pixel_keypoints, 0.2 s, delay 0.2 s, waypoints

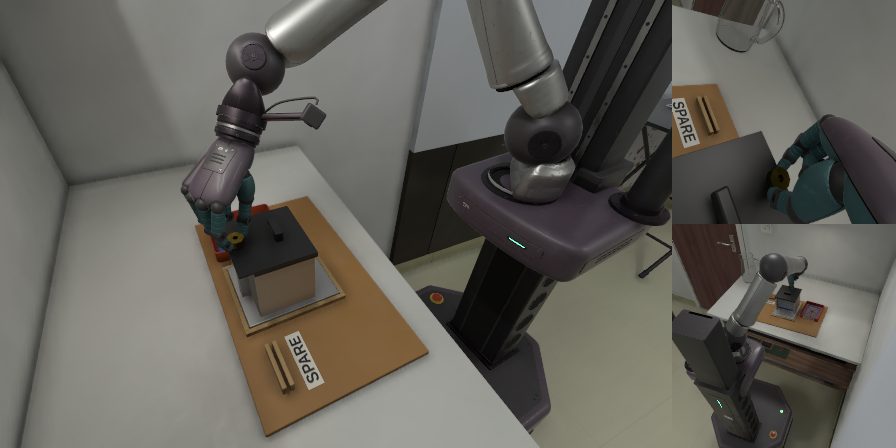R -147 19 514, -3 77 64, -43 57 -70, 9, tips 14 30 124, 15 63 125, 7 44 66, -9 40 59, -21 40 53. Camera 1240, 3 -77 -63

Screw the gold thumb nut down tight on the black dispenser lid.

R385410501407515488393521513t505521493i503480493m500501496r500501498l500501498
